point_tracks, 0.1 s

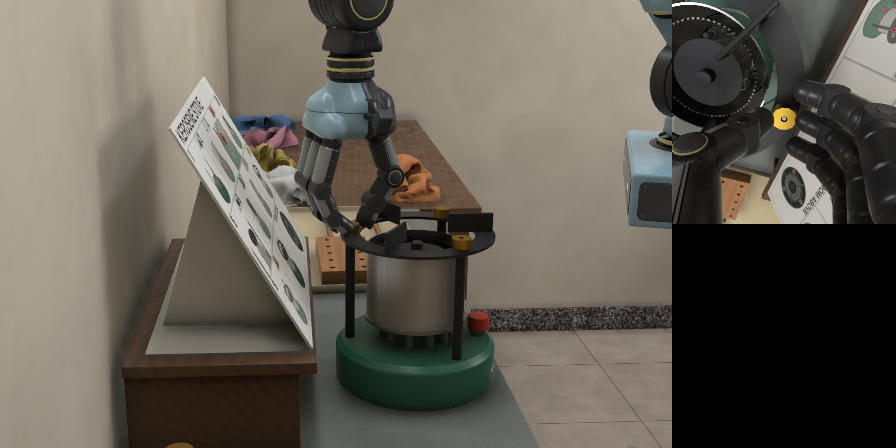R 19 -14 1211, 0 96 29, -93 11 -35, 19, tips 0 -22 176, 30 17 177, 0 21 178, -30 14 177. Base. Camera 1369, 0 -96 -29
0: (349.5, 121.6, 1.177)
1: (363.2, 210.8, 1.218)
2: (335.5, 213.9, 1.204)
3: (0.000, -0.022, 0.176)
4: (0.030, 0.017, 0.177)
5: (0.000, 0.021, 0.178)
6: (-0.030, 0.014, 0.177)
base: (0.000, 0.000, 0.000)

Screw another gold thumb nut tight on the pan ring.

0: (349.0, 122.0, 1.175)
1: (357.9, 212.7, 1.210)
2: (339.5, 212.6, 1.211)
3: (0.000, -0.013, 0.173)
5: (0.000, 0.014, 0.177)
